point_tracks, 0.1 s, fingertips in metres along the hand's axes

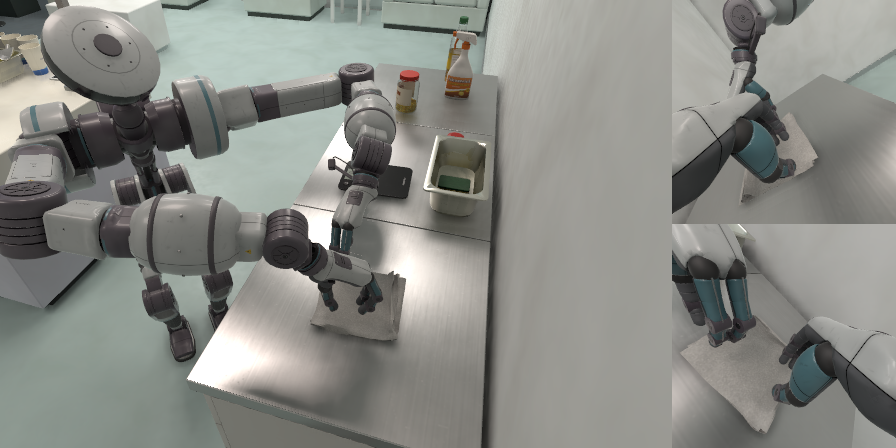R 26 172 932, 1 76 65, 100 -7 7, 40, tips 21 28 153, 30 88 155, 6 89 155. L 17 73 1045, -8 90 42, 27 -39 88, 37, tips 22 -29 153, 30 -86 154, 6 -87 154. Camera 805, 0 -75 -66
0: (347.4, 263.6, 0.854)
1: (333.0, 302.9, 0.930)
2: (360.3, 300.7, 0.934)
3 thumb: (0.021, 0.028, 0.153)
4 index: (0.030, 0.088, 0.155)
5 middle: (0.006, 0.089, 0.155)
10: (346.6, 207.9, 0.995)
11: (345.0, 247.8, 1.070)
12: (339.1, 258.2, 1.020)
13 thumb: (0.022, -0.029, 0.153)
14 index: (0.030, -0.086, 0.154)
15 middle: (0.006, -0.087, 0.154)

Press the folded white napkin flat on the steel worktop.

0: (344.1, 258.1, 0.863)
1: (331.9, 298.6, 0.937)
2: (353.5, 294.2, 0.947)
3 thumb: (0.022, 0.039, 0.151)
4 index: (0.030, 0.079, 0.153)
5 middle: (0.006, 0.084, 0.153)
10: (362.2, 205.6, 0.995)
11: (359.5, 245.9, 1.070)
12: (355.6, 256.3, 1.019)
14 index: (0.030, -0.087, 0.154)
15 middle: (0.006, -0.087, 0.155)
